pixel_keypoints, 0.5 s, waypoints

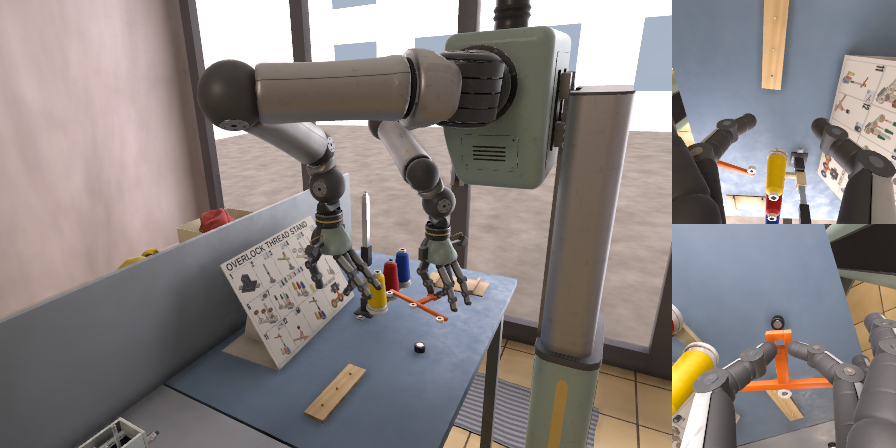R 251 168 1099, 5 94 33, 58 24 -78, 9, tips 0 -16 143, 23 80 144, 0 11 144, -23 78 145. L -7 139 987, 5 95 32, -85 -13 50, 54, tips 0 37 145, 23 -102 129, 0 -35 147, -23 -103 129. Base. Camera 701, -5 -94 -33

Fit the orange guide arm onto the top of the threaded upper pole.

R584506476580574472587576482t500520490i500497501m500472483r500501500 L493516501482584503511595500t500500500i500500500m500500500r500499500 B499500500
